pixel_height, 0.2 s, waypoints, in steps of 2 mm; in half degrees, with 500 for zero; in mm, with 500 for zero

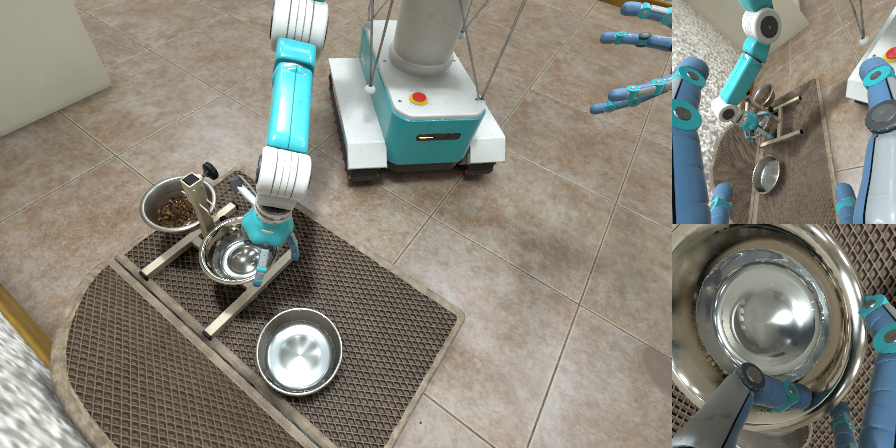R -101 586 354, -25 97 -2, 97 25 4, 38, tips 0 16 104, 62 0 123, 0 67 126, -63 0 124. L 407 249 476, -89 33 31, 32 -5 95, 126, tips 0 73 123, 73 0 123, 0 -73 123, -73 0 123. Camera 753, 6 81 59, 100 -7 0

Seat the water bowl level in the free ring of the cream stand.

R259251081499500507485t500509487i483500503m500500500r517500503 L612063252500500500500
